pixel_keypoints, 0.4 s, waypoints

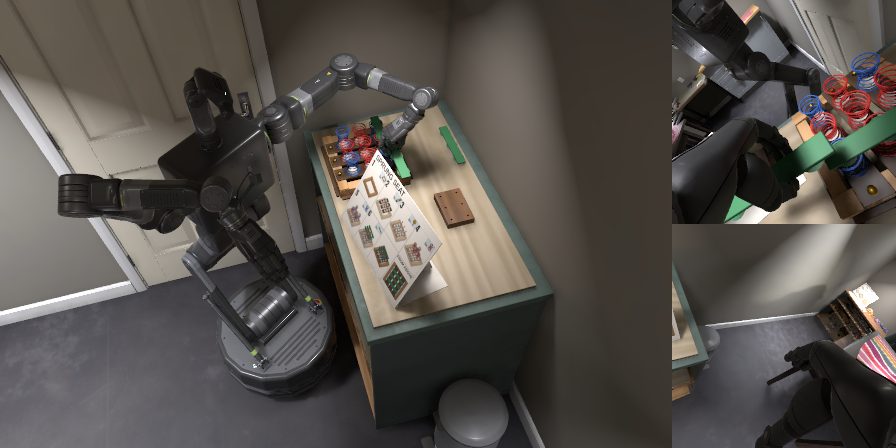R -168 92 1396, 8 61 79, 75 49 -45, 96, tips 15 -12 123, 21 106 124, 4 106 125, -13 107 122, -28 104 102. L 199 -265 1960, 9 62 78, 97 -24 9, 27, tips 15 -26 124, 24 -68 125, 6 -68 125, -10 -42 56, -22 -42 51. Base. Camera 1607, -8 -61 -79

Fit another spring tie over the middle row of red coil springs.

R422511500 L535304513541343512532347512t501482495i499509498m499509497r500501501l500500500 B500500500
